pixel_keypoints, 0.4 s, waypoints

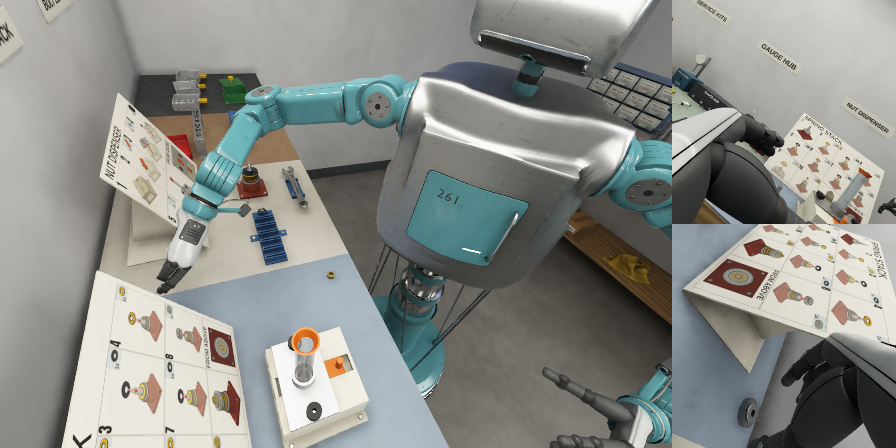R -334 96 598, -67 57 48, 8 70 -71, 41, tips 15 8 125, 15 86 125, 6 43 74. L 341 281 461, -90 -32 28, 40 -43 81, 96, tips 15 12 123, 21 -106 124, 4 -106 125. Base. Camera 641, 10 -72 -69

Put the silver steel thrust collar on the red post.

R289611485276629490260677482t500500500i500499500m500500500 L811831500 B500500500
